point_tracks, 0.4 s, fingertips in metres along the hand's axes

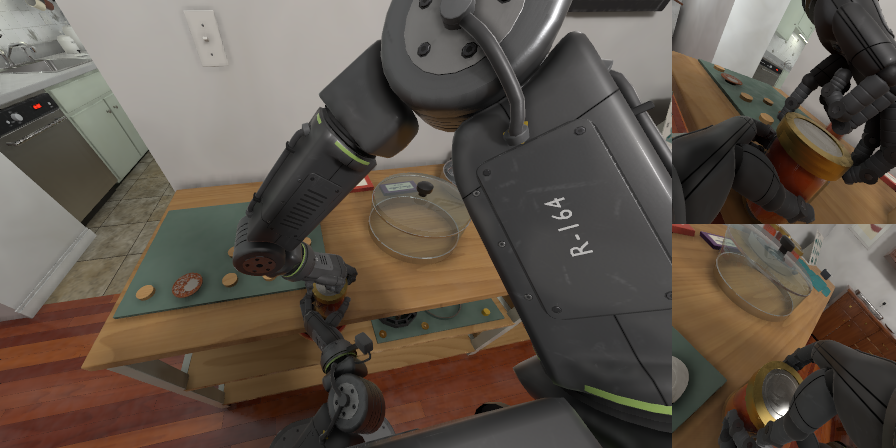R -16 125 467, 0 70 71, 96 -20 19, 68, tips 10 0 105, 20 81 106, 7 82 105, -9 36 47, -18 35 43. L -16 162 499, 26 -44 86, 96 20 -19, 66, tips 12 1 105, 18 -76 106, 3 -78 106, -11 -76 102, -23 -75 91. Base. Head -11 45. Camera 1276, 0 -71 -71
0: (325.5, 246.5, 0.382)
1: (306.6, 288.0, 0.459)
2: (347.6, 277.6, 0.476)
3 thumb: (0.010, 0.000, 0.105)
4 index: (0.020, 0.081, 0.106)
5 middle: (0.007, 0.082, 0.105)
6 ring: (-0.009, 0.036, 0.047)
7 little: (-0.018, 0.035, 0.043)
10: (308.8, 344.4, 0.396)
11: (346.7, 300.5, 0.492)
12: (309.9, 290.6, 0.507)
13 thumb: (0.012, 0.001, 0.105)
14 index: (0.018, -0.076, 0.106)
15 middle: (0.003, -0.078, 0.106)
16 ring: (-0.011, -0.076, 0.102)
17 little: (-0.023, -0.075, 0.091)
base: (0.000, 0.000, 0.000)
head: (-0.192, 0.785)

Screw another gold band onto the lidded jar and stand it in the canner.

0: (325.3, 246.6, 0.383)
1: (310.0, 286.9, 0.461)
2: (344.0, 278.6, 0.474)
3 thumb: (0.021, 0.035, 0.101)
4 index: (0.016, 0.064, 0.107)
5 middle: (0.005, 0.062, 0.103)
7 little: (-0.018, 0.034, 0.044)
10: (309.4, 344.6, 0.396)
11: (348.4, 300.7, 0.491)
12: (308.2, 290.3, 0.508)
13 thumb: (0.012, 0.006, 0.104)
14 index: (0.018, -0.081, 0.106)
15 middle: (0.003, -0.083, 0.106)
16 ring: (-0.011, -0.081, 0.102)
17 little: (-0.023, -0.079, 0.090)
